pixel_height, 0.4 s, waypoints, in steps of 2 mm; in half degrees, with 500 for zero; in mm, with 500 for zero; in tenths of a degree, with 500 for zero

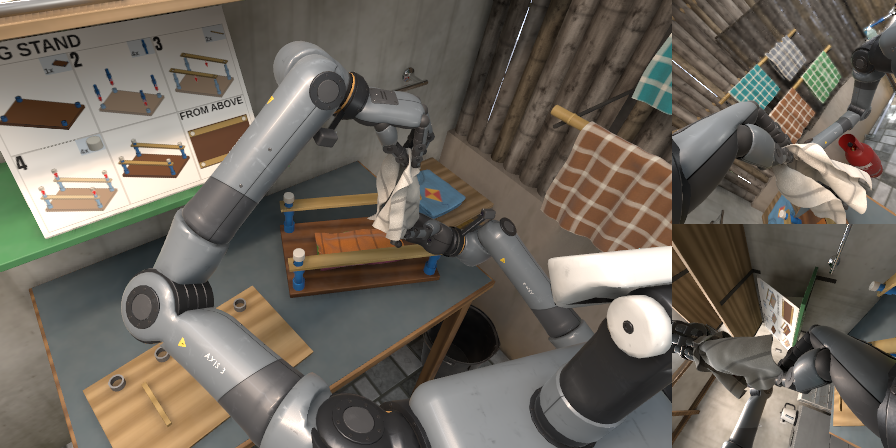R 173 605 586, -54 -47 -70, -79 0 62, 0, tips 15 40 124, 24 51 125, 6 51 125, -13 48 121. L 146 417 565, 37 92 12, -92 38 -10, 0, tips 16 -40 124, 24 -51 125, 6 -53 125, -13 -48 121. Base. Camera 1730, 5 71 70, 100 -7 0

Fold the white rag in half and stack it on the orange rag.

R406228564505500497500t506534484i498480490m500491495r500500500 L406159655498497501500t506466484i498520490m500512494r499500500 B500500500
